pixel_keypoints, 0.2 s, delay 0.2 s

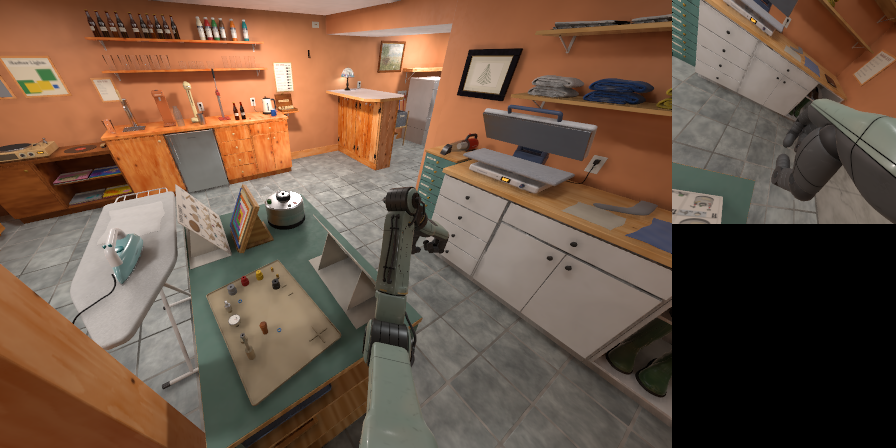R 288 93 770, 2 80 59, 96 -18 21, 5, tips 22 39 128, 24 74 130, 8 53 90, -13 49 80. Base. Head 57 36. Camera 830, 0 -81 -59

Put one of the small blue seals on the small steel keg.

R558494503552539502556536503t500500500i500500500m500500500r500500500 B500500500 E499500
